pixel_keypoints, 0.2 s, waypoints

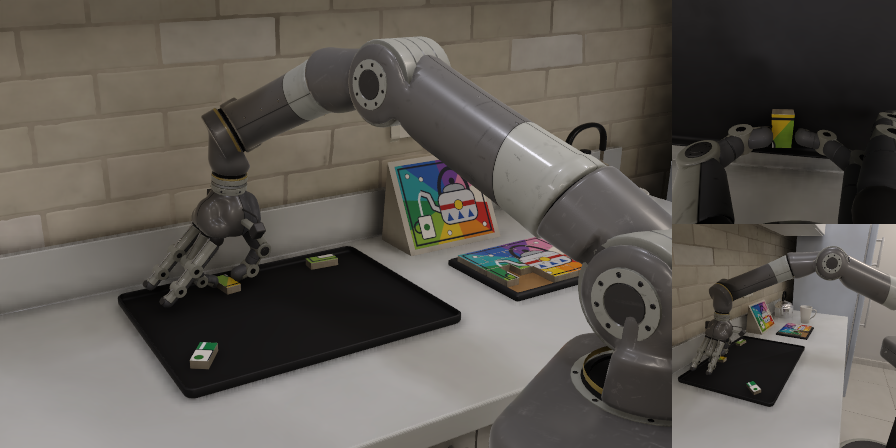R -195 101 1380, -10 91 41, -81 17 -56, 26, tips 0 -26 158, 30 121 160, 0 24 160, -30 124 157. Base. Camera 562, -1 -94 -33

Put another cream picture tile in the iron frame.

R391491500399580499378587501t500505501i500503497m500495500r500500500 B500500500
